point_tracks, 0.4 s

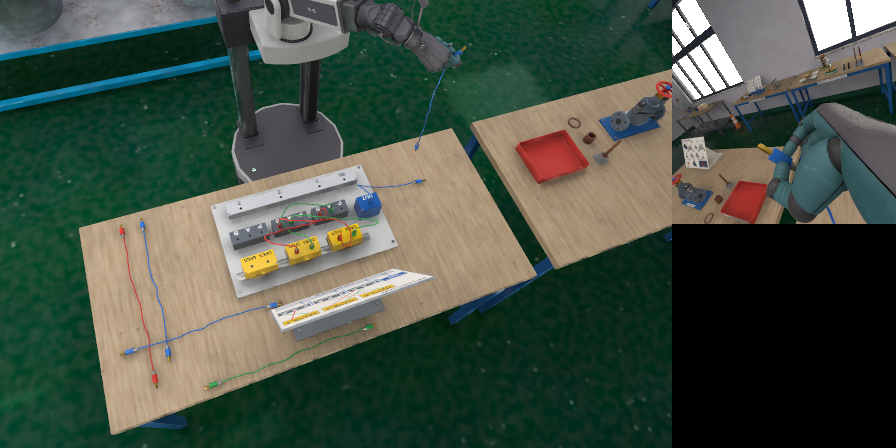R 353 -487 1287, 79 -6 61, 38 84 -40, 0, tips 18 35 103, 19 59 104, 7 33 72, -8 29 65, -17 31 58. Base. Camera 2276, 9 -43 -90
0: (429.1, 48.0, 1.213)
1: (454.7, 53.1, 1.291)
2: (458.0, 57.8, 1.283)
3: (0.018, 0.035, 0.103)
4: (0.019, 0.059, 0.104)
5: (0.007, 0.033, 0.072)
6: (-0.008, 0.029, 0.065)
7: (-0.017, 0.031, 0.058)
base: (0.000, 0.000, 0.000)

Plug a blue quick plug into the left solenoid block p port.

0: (429.1, 48.0, 1.213)
1: (454.7, 53.1, 1.291)
2: (458.1, 57.9, 1.282)
3: (0.019, 0.037, 0.101)
4: (0.019, 0.055, 0.103)
5: (0.007, 0.033, 0.073)
6: (-0.009, 0.029, 0.063)
7: (-0.016, 0.031, 0.060)
